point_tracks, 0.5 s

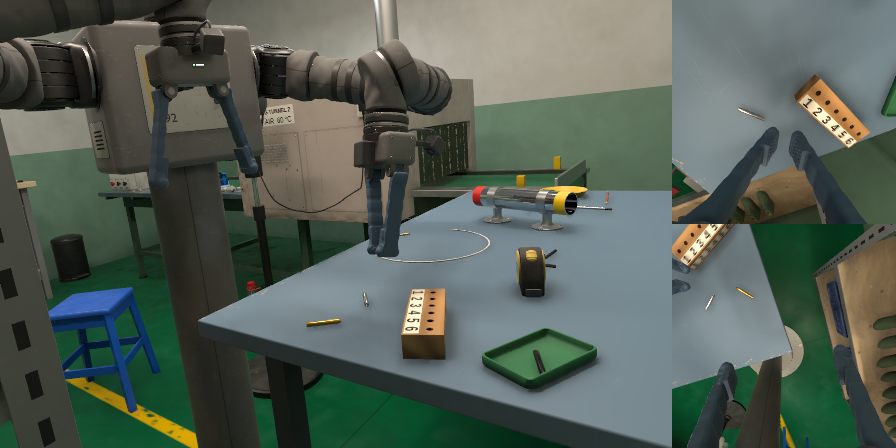R -180 -71 650, 10 97 21, -71 22 -67, 124. L 69 33 691, -3 100 5, 34 5 -94, 15. Camera 283, -10 -97 -21
0: (191.0, 82.0, 0.625)
1: (248.6, 164.5, 0.698)
2: (155.4, 179.8, 0.602)
10: (384.6, 163.8, 0.686)
11: (387.2, 246.7, 0.675)
12: (377.0, 244.4, 0.708)

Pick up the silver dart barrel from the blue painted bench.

0: (190.9, 82.0, 0.625)
1: (248.5, 164.5, 0.698)
2: (155.4, 179.8, 0.601)
10: (360.4, 181.5, 0.714)
11: (360.3, 260.6, 0.720)
12: (356.7, 254.7, 0.755)
